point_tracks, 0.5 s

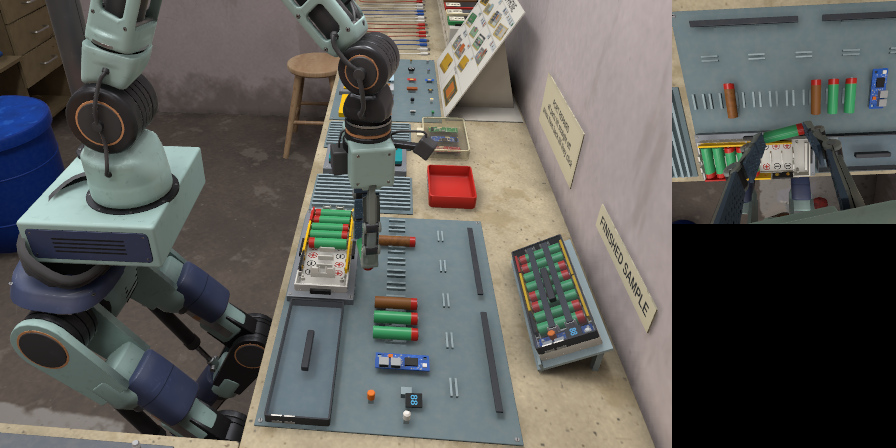R 46 26 910, 1 82 57, 13 56 -82, 64. Camera 1421, -1 -82 -57
0: (366.0, 172.1, 0.843)
1: (360.1, 224.6, 0.945)
2: (369.3, 256.1, 0.876)

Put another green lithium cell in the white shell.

0: (344.0, 164.4, 0.862)
1: (360.0, 222.0, 0.951)
2: (326.4, 240.7, 0.909)
